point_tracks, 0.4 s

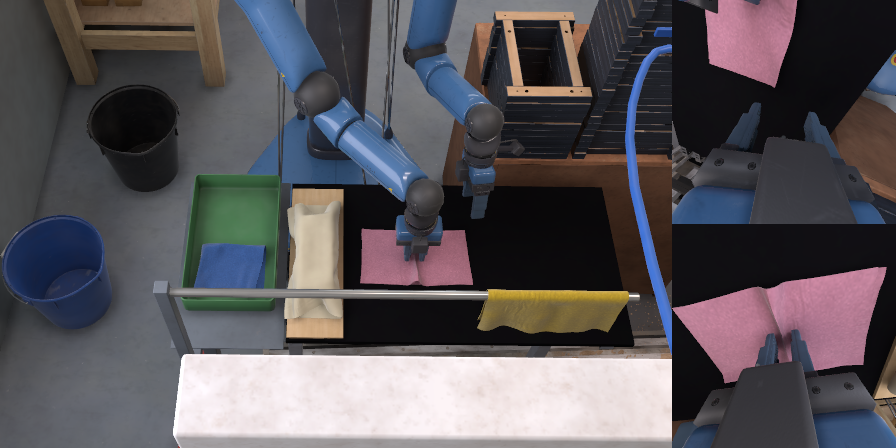R 175 66 1758, -1 53 85, -100 -1 -1, 22. L 309 -49 1769, 2 72 70, -13 -69 71, 64. Base. Camera 1542, 1 -53 -85
0: (418.8, 224.0, 1.656)
1: (422.8, 252.7, 1.758)
2: (404.0, 252.5, 1.758)
10: (478.3, 159.7, 1.686)
11: (467.8, 188.8, 1.799)
12: (477.3, 213.8, 1.739)
base: (0.000, 0.000, 0.000)

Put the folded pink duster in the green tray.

0: (419.0, 222.7, 1.655)
1: (427.5, 251.5, 1.757)
2: (399.6, 251.2, 1.756)
